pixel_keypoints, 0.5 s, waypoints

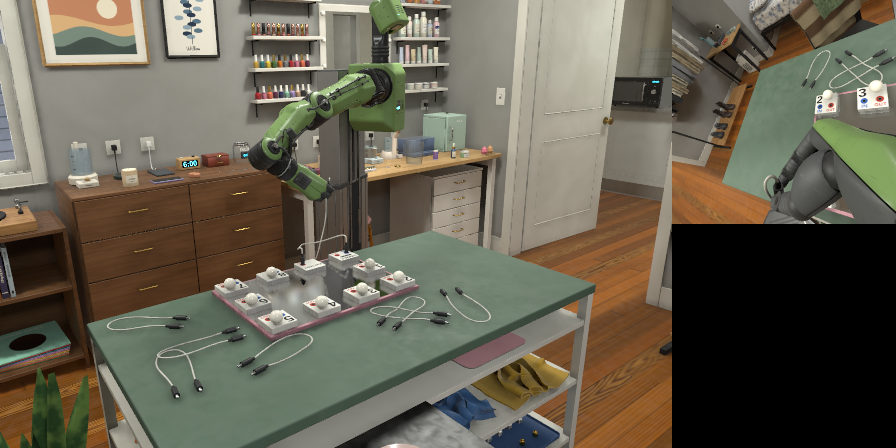R -23 -101 1484, 39 10 91, 68 64 -36, 1, tips 14 34 125, 16 57 126, 7 44 66, -10 42 59. Base. Camera 1415, -2 -96 -29

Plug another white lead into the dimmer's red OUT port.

R465435508484436505486442508t502508498i501493498m500500500r500500500 B500500500
